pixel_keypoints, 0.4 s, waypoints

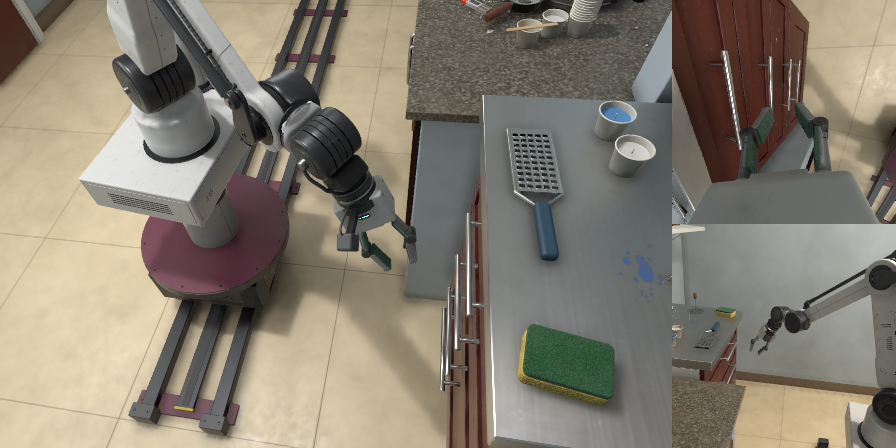R 104 57 780, 48 67 57, -88 32 36, 34. Base. Camera 843, -7 -60 -80

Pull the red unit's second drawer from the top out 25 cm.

R550543598607584568582595585 B500500500
